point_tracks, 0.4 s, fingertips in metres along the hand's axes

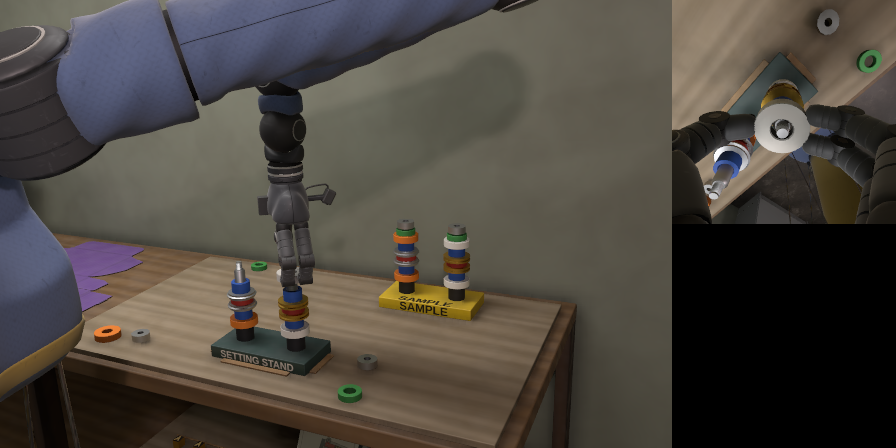R -77 96 1231, 4 96 28, 23 26 -94, 42, tips 0 -36 160, 15 29 159, -15 28 159. Base. Camera 612, -5 -96 -29
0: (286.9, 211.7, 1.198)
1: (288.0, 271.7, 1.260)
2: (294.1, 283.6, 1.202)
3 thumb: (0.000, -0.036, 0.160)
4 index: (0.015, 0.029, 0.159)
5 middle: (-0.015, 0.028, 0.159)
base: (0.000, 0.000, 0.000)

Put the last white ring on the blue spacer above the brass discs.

0: (287.8, 222.3, 1.203)
1: (288.7, 281.5, 1.266)
2: (294.8, 294.0, 1.207)
3 thumb: (0.000, -0.037, 0.161)
4 index: (0.015, 0.030, 0.159)
5 middle: (-0.015, 0.029, 0.159)
